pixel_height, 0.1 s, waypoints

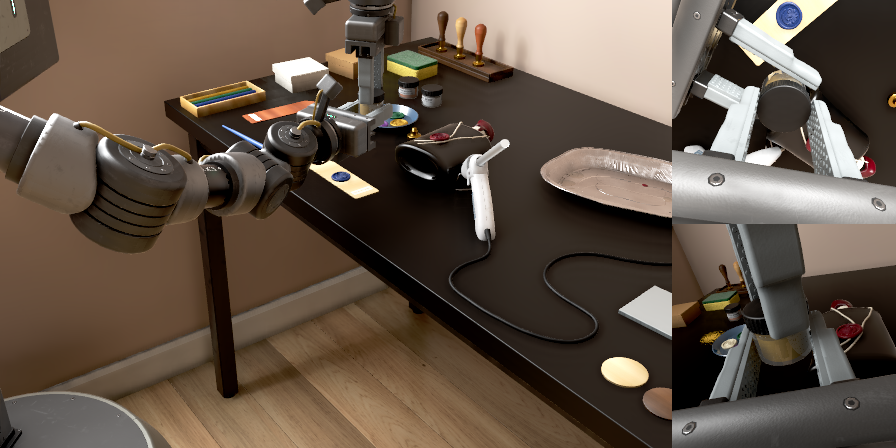R 49 492 1216, 60 0 80, 80 -1 -60, 36. L 45 460 1211, 0 100 1, 31 -1 95, 39. Camera 614, -1 50 87, 100 2 0

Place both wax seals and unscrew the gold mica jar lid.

R372108122501508501490 L370090154499445499490
